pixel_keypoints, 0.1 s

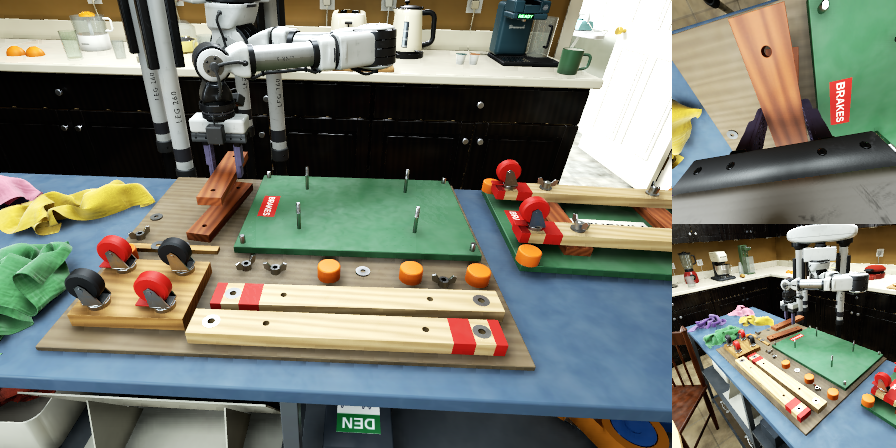R -239 -116 872, -2 84 54, 100 4 -2, 47. Base. Camera 1263, 2 -84 -54

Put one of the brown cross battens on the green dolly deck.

R407332481399414482426414482 B500500500
